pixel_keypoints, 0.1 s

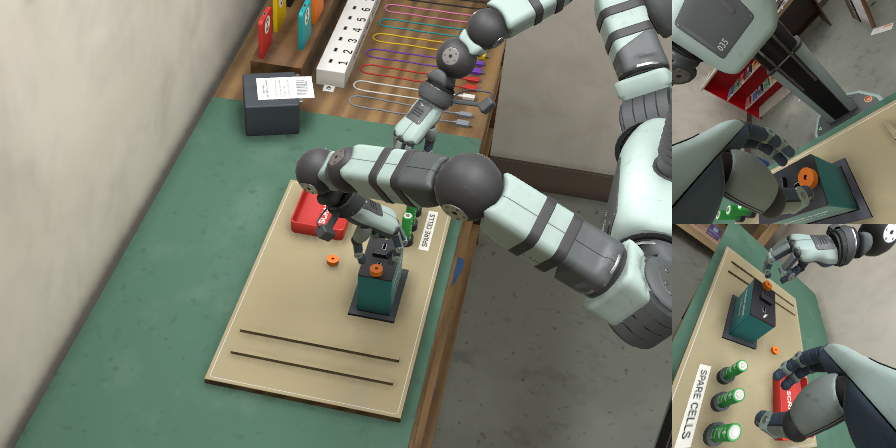R 140 -106 1989, -2 75 67, -75 43 -50, 34, tips 12 16 104, 20 63 105, 5 62 105, -8 34 55. L 67 54 1822, -2 75 66, -99 6 -10, 33, tips 13 -16 104, 20 -62 105, 5 -62 105, -8 -34 55. Base. Camera 2236, 2 -75 -66

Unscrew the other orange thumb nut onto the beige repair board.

R582328500589399501565420499t500500500i500499500m500500500r500500500 L543469504524553504554551504t500499500i500501500m500501500r500501500 B500500500
